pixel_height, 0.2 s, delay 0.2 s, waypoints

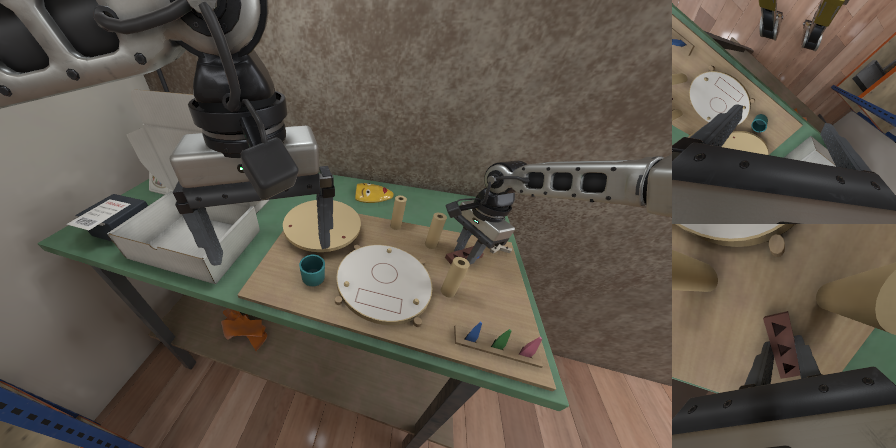R 316 457 433, -8 100 -3, -33 0 94, 29. L -73 202 207, 0 100 0, -98 0 -21, 110. Base. Camera 484, 0 64 77, 100 0 0

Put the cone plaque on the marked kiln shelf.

R468235086500501500471 L269242281 B500500501
